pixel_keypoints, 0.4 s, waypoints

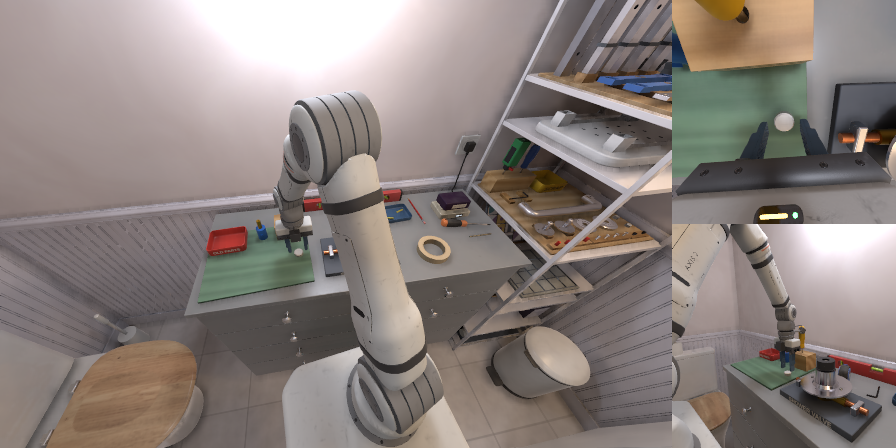R -133 81 791, 0 71 70, 98 -15 15, 45. Base. Camera 664, 0 -71 -70

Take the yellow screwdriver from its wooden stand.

R447428362443478380463477375 B500500500
